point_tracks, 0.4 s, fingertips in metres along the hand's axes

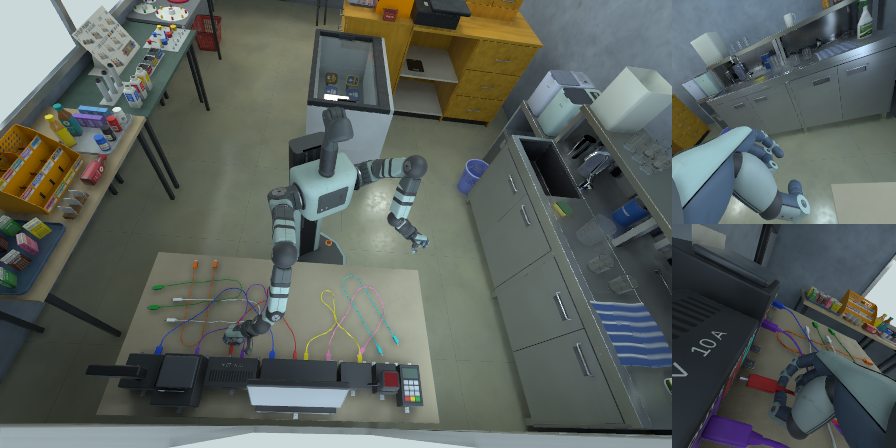R -409 474 1202, -25 78 57, -93 -36 7, 0, tips 14 32 89, 19 45 91, 6 38 53, -8 36 48. L 392 124 1426, 9 82 56, -87 34 -36, 22, tips 14 -15 91, 13 -63 92, 6 -36 63, -8 -34 55. Base. Camera 1336, 12 -55 -83
0: (233.3, 324.9, 1.134)
1: (233.6, 344.0, 1.201)
2: (229.0, 342.1, 1.203)
3 thumb: (0.014, 0.032, 0.089)
4 index: (0.019, 0.045, 0.091)
5 middle: (0.006, 0.038, 0.053)
6 ring: (-0.008, 0.036, 0.048)
10: (420.5, 228.8, 1.358)
11: (415.3, 251.2, 1.418)
12: (422.2, 247.9, 1.433)
13 thumb: (0.014, -0.015, 0.091)
14 index: (0.013, -0.063, 0.092)
15 middle: (0.006, -0.036, 0.063)
16 ring: (-0.008, -0.034, 0.055)
base: (0.000, 0.000, 0.000)

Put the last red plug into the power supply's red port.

0: (233.1, 326.8, 1.131)
1: (233.4, 345.9, 1.198)
2: (228.8, 343.9, 1.199)
3 thumb: (0.016, 0.039, 0.085)
4 index: (0.018, 0.038, 0.087)
6 ring: (-0.008, 0.035, 0.048)
10: (420.5, 228.7, 1.358)
11: (415.3, 251.2, 1.418)
12: (422.2, 247.8, 1.433)
16 ring: (-0.008, -0.033, 0.055)
